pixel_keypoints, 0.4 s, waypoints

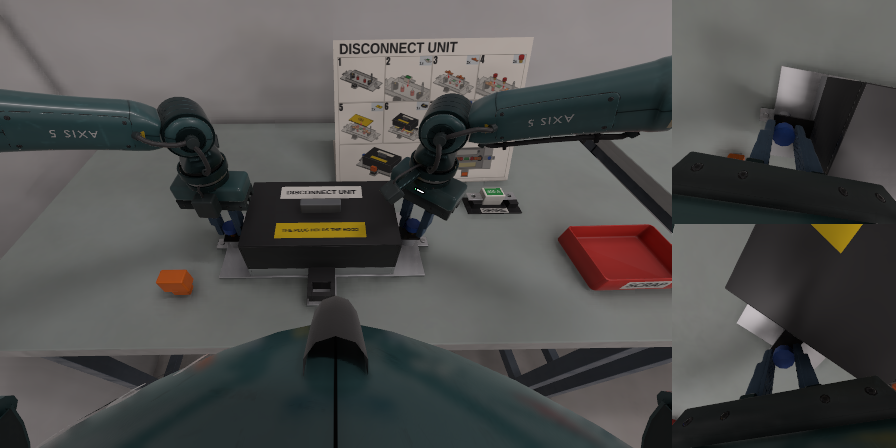R 146 2 532, 0 64 77, -76 -50 42, 26. L -198 7 530, 0 64 77, 100 3 -2, 26. Base. Head 0 50. Camera 459, 0 -64 -77

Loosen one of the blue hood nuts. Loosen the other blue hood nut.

R591427500584497523566503477 L373431500403496518388512481
